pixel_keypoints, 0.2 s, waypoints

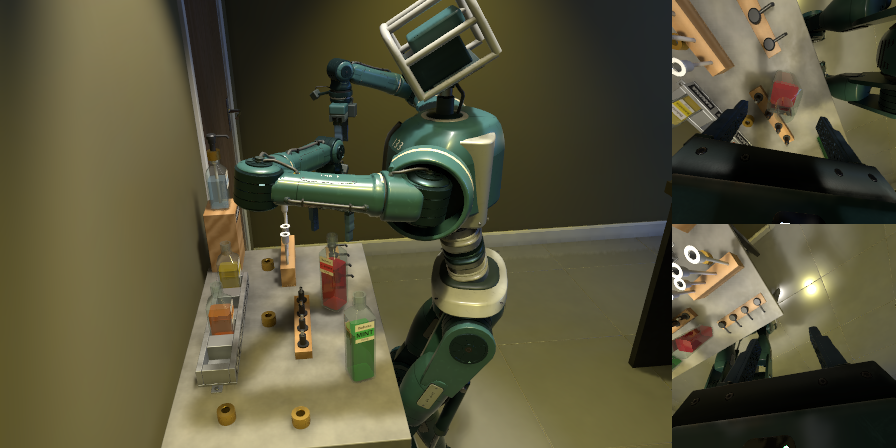R 18 -250 1594, 3 90 44, 23 -44 87, 68. L -11 17 1313, 4 90 44, 80 24 -55, 96. Base. Camera 821, -3 -89 -45

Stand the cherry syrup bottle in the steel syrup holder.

R504316500 L493454507 B500500500
